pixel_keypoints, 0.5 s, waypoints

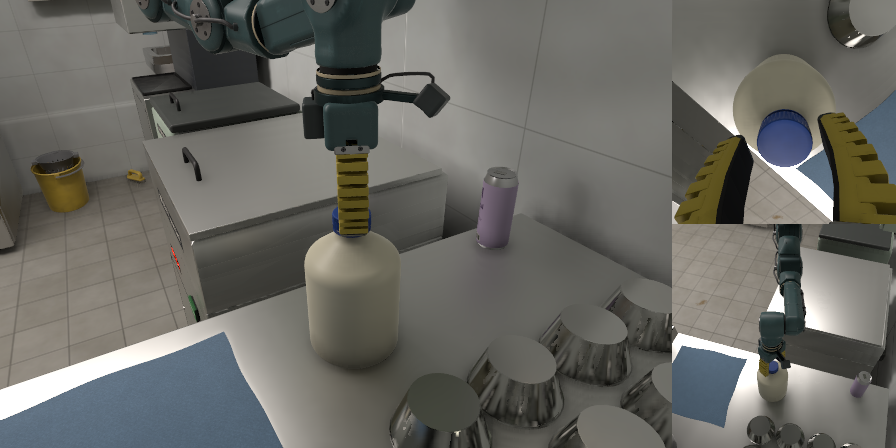R 18 -12 527, 4 87 49, 2 49 -87, 57. Base. Camera 439, -3 -87 -49

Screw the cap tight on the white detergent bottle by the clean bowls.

R512320496507458492524501501 B500500500
